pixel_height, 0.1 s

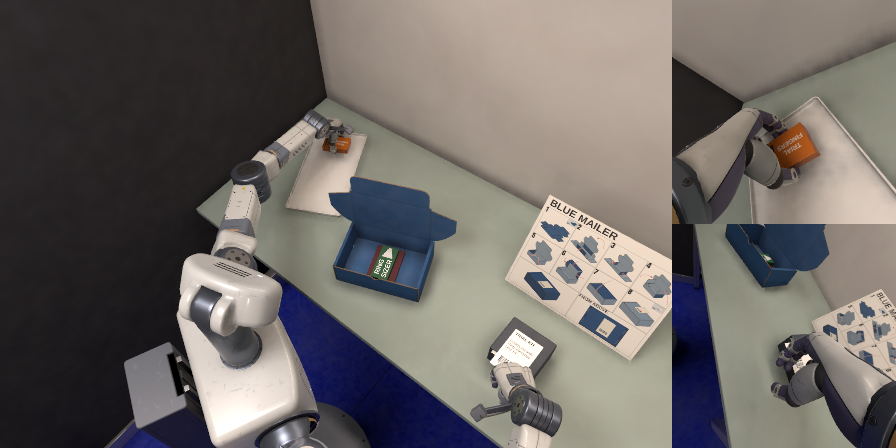R 227 1246 382, 0 100 -1, -6 1 100, 26, tips 15 26 125, 24 67 126, 6 68 125, -10 40 66, -21 39 59. L -161 1330 1289, 0 100 1, -27 1 -96, 50, tips 15 -14 124, 24 -79 125, 7 -79 125, -10 -40 63, -21 -39 57. Base. Camera 1352, -10 81 58, 99 12 0

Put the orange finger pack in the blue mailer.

R500391107500500500501t500500500i500501500m500500500r500500499l500500499 L334136061501501499485t501482498i499511499m499510498r500500497l501500498 B500500500
